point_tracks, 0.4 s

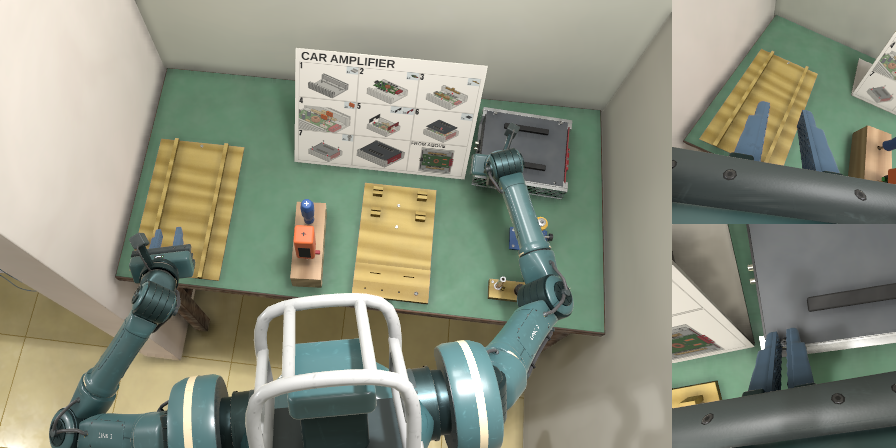R 371 -134 1615, 6 -5 100, 99 11 -6, 7. L -335 22 1341, -8 -55 83, 99 -12 2, 30. Base. Camera 1539, -2 -35 -93
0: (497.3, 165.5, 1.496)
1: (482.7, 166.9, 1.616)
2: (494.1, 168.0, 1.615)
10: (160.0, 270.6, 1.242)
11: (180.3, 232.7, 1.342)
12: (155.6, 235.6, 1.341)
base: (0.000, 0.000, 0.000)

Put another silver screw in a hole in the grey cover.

0: (496.7, 166.7, 1.504)
1: (483.9, 168.2, 1.624)
2: (492.1, 169.0, 1.623)
10: (160.1, 270.6, 1.242)
11: (180.4, 232.7, 1.342)
12: (155.7, 235.6, 1.341)
